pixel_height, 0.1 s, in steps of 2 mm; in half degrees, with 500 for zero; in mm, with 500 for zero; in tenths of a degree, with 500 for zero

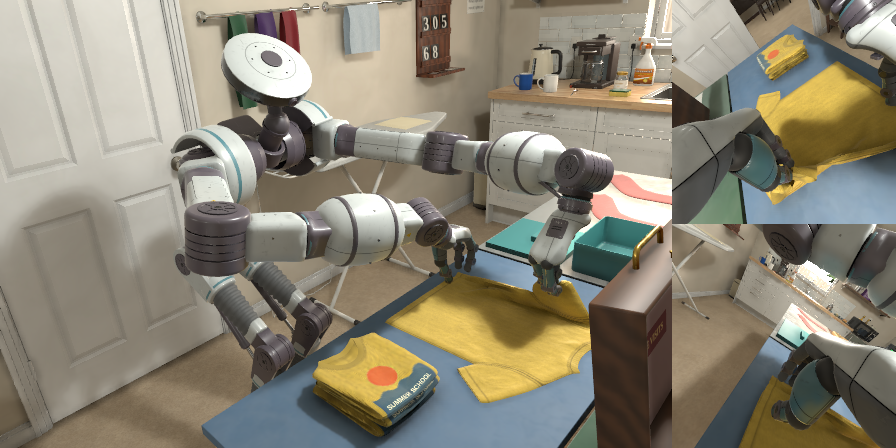R 255 638 1143, 15 98 14, 70 -21 68, 38, tips 21 29 153, 31 86 156, 5 88 156. L 421 587 961, 19 96 18, 68 -27 68, 0, tips 20 -47 154, 31 -62 155, 6 -61 153. Base. Camera 1485, -3 39 92, 100 7 0

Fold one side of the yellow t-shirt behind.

R457267425496500504513t500493500i499508499m500505499 L550283449t505468487i497522490m501507496
